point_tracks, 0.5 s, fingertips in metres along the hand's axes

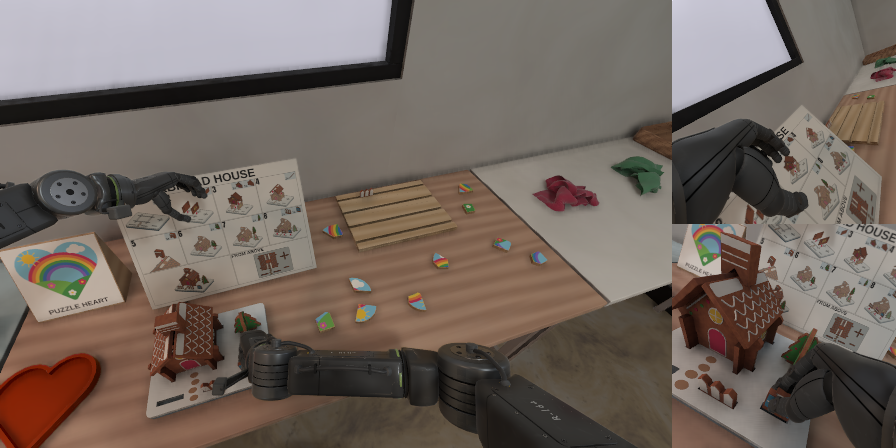R -195 294 612, -34 74 58, -29 -67 68, 3, tips 13 30 105, 19 45 106, 4 45 105, -10 45 102, -23 40 92. L -295 -38 592, 39 49 78, -34 86 -38, 45, tips 12 -10 104, 18 -68 106, 4 -68 105, -10 -69 102, -23 -70 92. Base. Camera 703, 0 -69 -72
0: (253.4, 331.3, 0.543)
1: (243.9, 366.1, 0.604)
2: (243.1, 355.5, 0.620)
3 thumb: (0.013, 0.030, 0.105)
4 index: (0.019, 0.045, 0.106)
5 middle: (0.004, 0.045, 0.105)
6 ring: (-0.010, 0.045, 0.102)
7 little: (-0.023, 0.040, 0.092)
10: (138.6, 167.2, 0.499)
11: (184.0, 218.0, 0.580)
12: (200.4, 191.6, 0.604)
13 thumb: (0.012, -0.010, 0.104)
14 index: (0.018, -0.068, 0.106)
15 middle: (0.004, -0.068, 0.105)
16 ring: (-0.010, -0.069, 0.102)
17 little: (-0.023, -0.070, 0.092)
base: (0.000, 0.000, 0.000)

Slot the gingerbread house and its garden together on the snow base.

0: (254.7, 333.9, 0.551)
1: (245.1, 367.3, 0.613)
2: (244.4, 358.1, 0.627)
3 thumb: (0.014, 0.048, 0.098)
4 index: (0.017, 0.038, 0.104)
5 middle: (0.004, 0.042, 0.103)
6 ring: (-0.010, 0.044, 0.101)
10: (138.6, 167.2, 0.499)
11: (184.0, 218.0, 0.580)
12: (200.5, 191.6, 0.604)
13 thumb: (0.013, -0.010, 0.104)
14 index: (0.018, -0.067, 0.105)
15 middle: (0.004, -0.067, 0.105)
16 ring: (-0.011, -0.068, 0.102)
17 little: (-0.023, -0.070, 0.091)
